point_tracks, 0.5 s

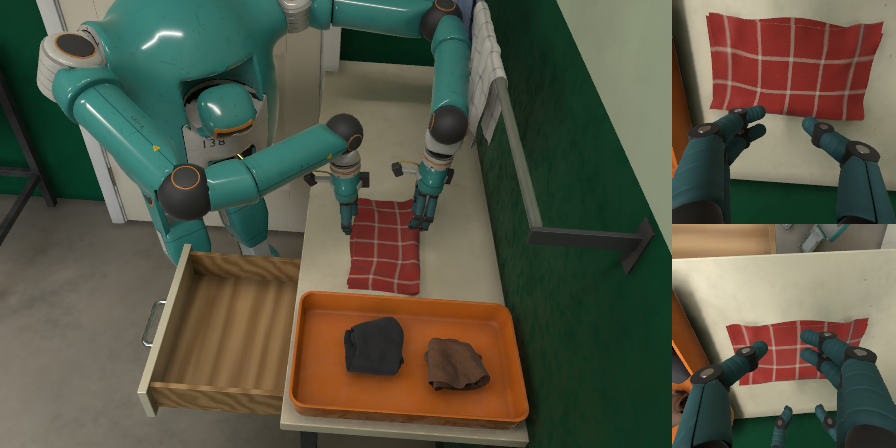R 26 -10 1221, 5 65 75, 5 -76 65, 35, tips 0 -27 145, 12 26 147, -12 26 146. L 174 -19 1242, -16 71 69, 6 -69 72, 40, tips 0 29 145, 12 -28 146, -12 -28 147. Base. Camera 1760, 4 -69 -72
0: (345.0, 177.7, 1.130)
1: (346.7, 228.1, 1.203)
2: (347.7, 208.4, 1.239)
3: (0.000, -0.027, 0.145)
4: (0.012, 0.026, 0.147)
5: (-0.012, 0.026, 0.146)
10: (431.1, 171.3, 1.160)
11: (415.2, 204.8, 1.264)
12: (416.4, 223.7, 1.221)
13: (0.000, 0.029, 0.145)
14: (0.012, -0.028, 0.146)
15: (-0.012, -0.028, 0.147)
base: (0.000, 0.000, 0.000)

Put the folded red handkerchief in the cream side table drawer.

0: (363.1, 171.1, 1.162)
1: (364.1, 220.6, 1.234)
2: (364.6, 201.7, 1.271)
